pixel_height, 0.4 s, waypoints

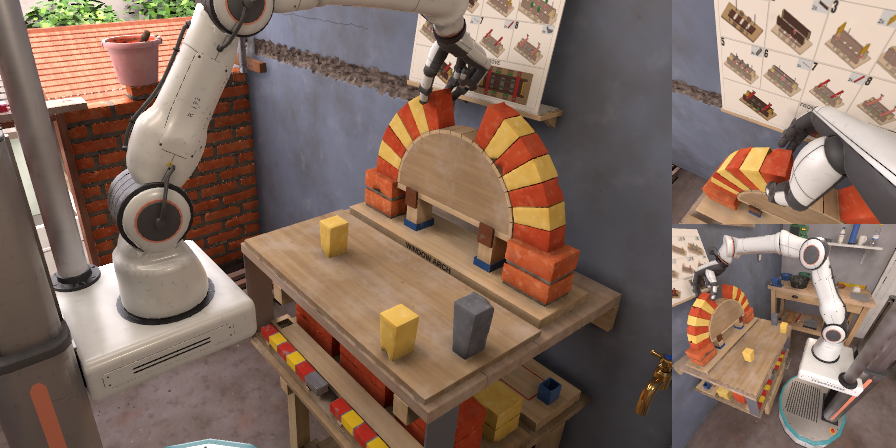R 244 315 1271, -21 92 34, 81 -2 58, 67, tips 21 22 177, 33 110 178, 9 110 178, -14 59 83, -31 58 75. Base. Camera 709, 0 46 89, 100 1 0

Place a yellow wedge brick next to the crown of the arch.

R423075434515497496502t500500500i500501500m500500500r500498510l501499507 B500500500
